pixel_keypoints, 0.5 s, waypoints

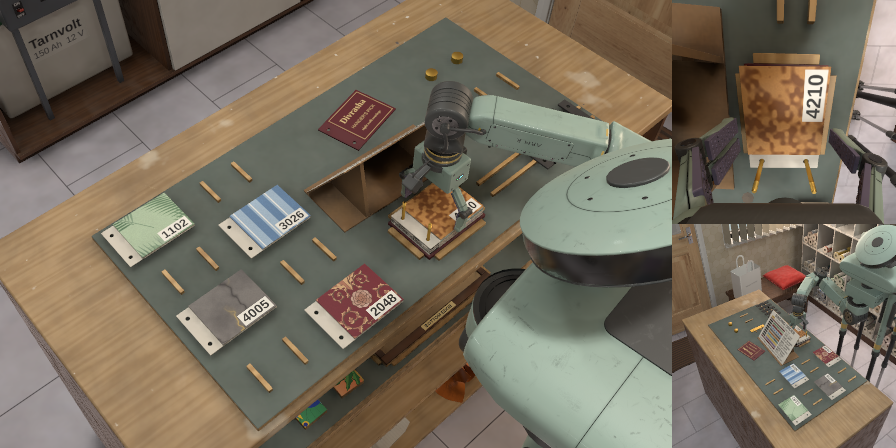R 180 -31 1446, 1 60 80, 67 59 -45, 108. Base. Camera 1198, -1 -60 -80

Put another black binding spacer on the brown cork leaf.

R685325552649365548699420550
